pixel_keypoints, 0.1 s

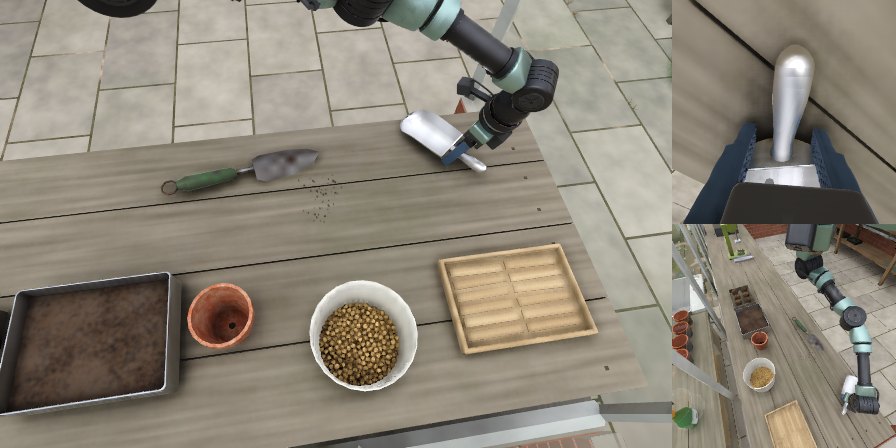R 257 -153 830, -21 25 95, -70 63 -32, 44. Camera 693, 2 -44 -90

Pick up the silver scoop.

R650351503622388494615398510
